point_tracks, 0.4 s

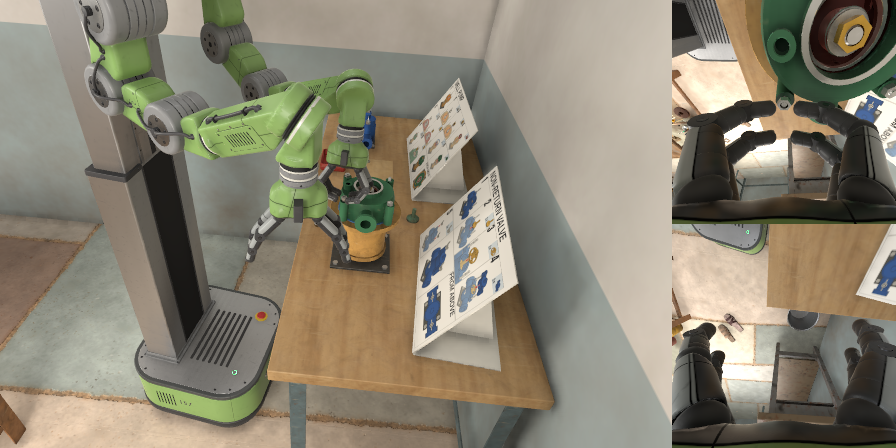R -65 47 787, -5 79 61, 100 1 7, 126, tips 18 -82 142, 18 82 142, -18 82 142, -18 -82 142. L 17 -56 1063, -9 89 45, 97 18 -16, 17, tips 19 17 131, 18 -16 130, -18 -16 130, -18 16 131. Base. Camera 836, 5 -78 -62
0: (297.9, 193.3, 0.713)
1: (255.8, 249.6, 0.782)
2: (339.3, 250.3, 0.792)
3: (0.018, -0.082, 0.142)
4: (0.018, 0.082, 0.142)
5: (-0.018, 0.082, 0.142)
6: (-0.018, -0.082, 0.142)
10: (347.3, 151.0, 1.008)
11: (349.5, 200.9, 1.060)
12: (334.5, 198.2, 1.066)
13: (0.019, 0.017, 0.131)
14: (0.018, -0.016, 0.130)
15: (-0.018, -0.016, 0.130)
16: (-0.018, 0.016, 0.131)
base: (0.000, 0.000, 0.000)

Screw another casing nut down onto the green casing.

0: (297.9, 193.4, 0.713)
1: (255.8, 249.7, 0.782)
2: (339.3, 250.4, 0.792)
3: (0.018, -0.083, 0.141)
10: (344.4, 151.1, 1.009)
11: (354.3, 196.2, 1.077)
12: (342.8, 201.5, 1.058)
13: (0.019, 0.016, 0.131)
14: (0.018, -0.015, 0.130)
16: (-0.018, 0.016, 0.130)
